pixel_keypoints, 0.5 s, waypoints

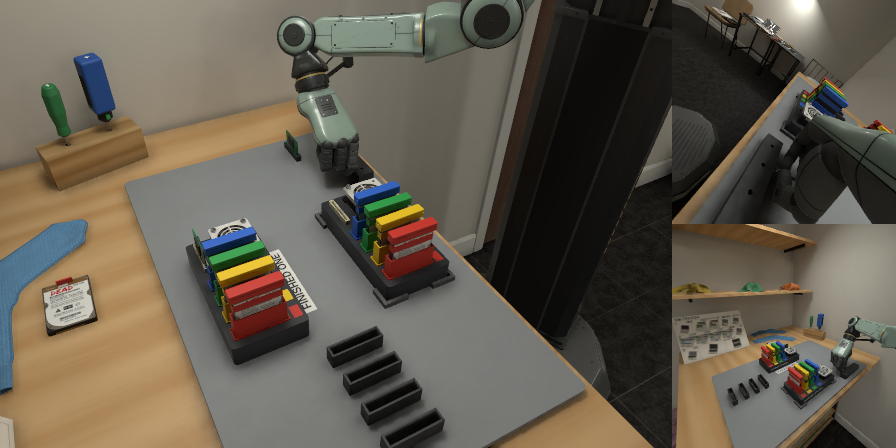R 5 -105 1080, 0 76 65, 44 58 -68, 0, tips 23 46 128, 25 63 130, 8 53 80, -13 50 72. Base. Camera 649, 0 -76 -65

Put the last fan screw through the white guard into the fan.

R485327452508398457509410451t500503499i500498499m500500500r500499501 B500500500
